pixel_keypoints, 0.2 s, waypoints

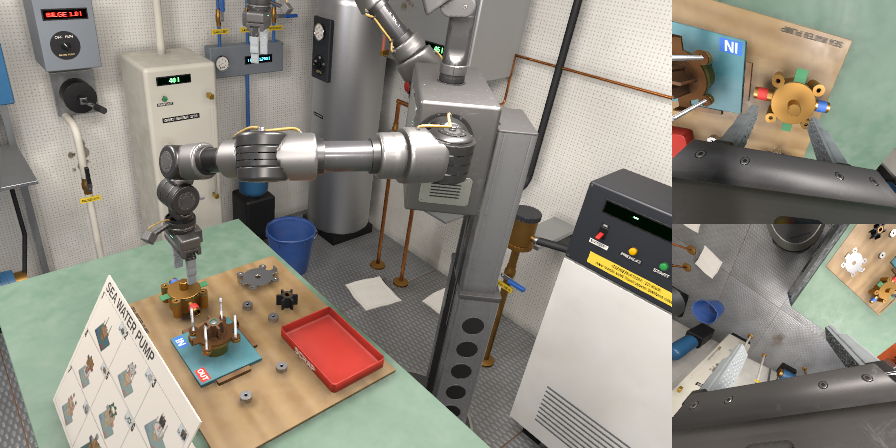R -221 -491 1524, -7 86 51, -9 50 -86, 110. L -369 114 1289, -7 86 50, -59 -44 67, 70. Base. Camera 909, 7 -86 -51

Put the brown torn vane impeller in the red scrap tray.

R423180499428238499418253499 L351508462349560463363585466 B500500500
